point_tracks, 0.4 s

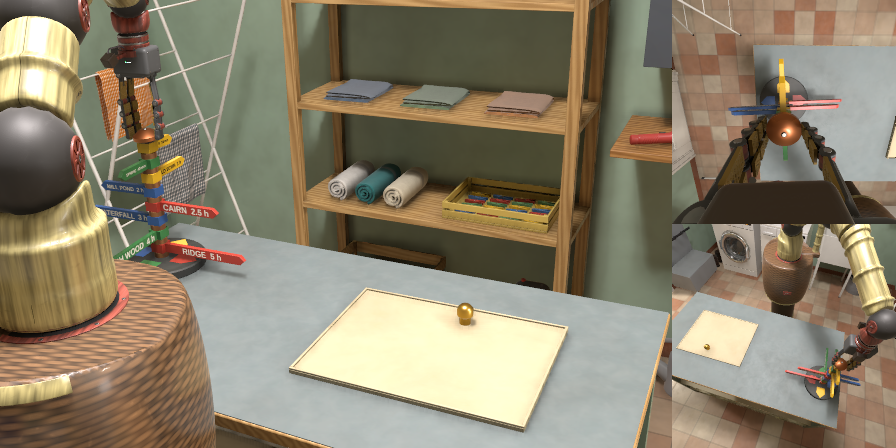R -413 -206 1738, 4 92 39, 91 13 -39, 53. Base. Camera 1619, -4 -92 -39
0: (137.0, 73.0, 1.691)
1: (131.0, 126.6, 1.752)
2: (158.6, 129.3, 1.723)
base: (0.000, 0.000, 0.000)

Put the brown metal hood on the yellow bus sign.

0: (137.3, 75.2, 1.692)
1: (132.0, 128.6, 1.753)
2: (158.2, 131.3, 1.726)
